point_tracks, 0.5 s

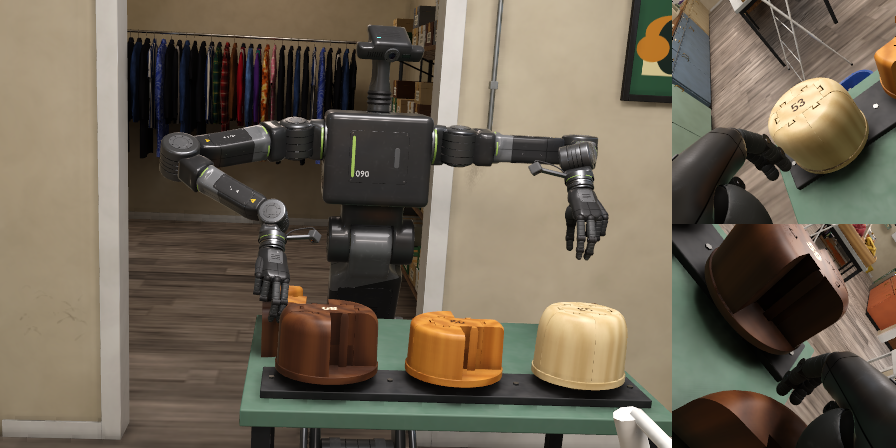R -143 194 1661, -19 97 11, 25 16 -95, 67, tips 15 5 125, 24 88 126, 6 87 125, -9 40 66, -22 39 60. L 544 57 1679, -5 98 20, -5 -20 98, 67, tips 15 -6 125, 24 -88 125, 6 -88 125, -10 -40 66, -21 -39 60. Base. Camera 623, 5 -98 -20
0: (281.1, 257.9, 1.647)
1: (268.0, 304.7, 1.702)
2: (274.7, 315.4, 1.619)
3: (0.015, 0.005, 0.125)
4: (0.024, 0.088, 0.126)
5: (0.006, 0.087, 0.125)
6: (-0.009, 0.040, 0.066)
7: (-0.022, 0.039, 0.060)
10: (581.7, 196.0, 1.655)
11: (568.6, 243.9, 1.722)
12: (582.6, 252.9, 1.637)
13: (0.015, -0.006, 0.125)
14: (0.024, -0.088, 0.125)
15: (0.006, -0.088, 0.125)
16: (-0.010, -0.040, 0.066)
17: (-0.021, -0.039, 0.060)
base: (0.000, 0.000, 0.000)

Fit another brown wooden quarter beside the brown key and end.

0: (280.8, 266.0, 1.651)
1: (268.3, 313.4, 1.699)
2: (273.9, 322.5, 1.629)
3: (0.015, 0.013, 0.125)
4: (0.024, 0.080, 0.126)
5: (0.006, 0.078, 0.125)
6: (-0.010, 0.039, 0.065)
10: (581.8, 195.9, 1.656)
11: (568.6, 243.9, 1.722)
12: (582.7, 252.8, 1.637)
13: (0.015, -0.005, 0.125)
16: (-0.010, -0.040, 0.065)
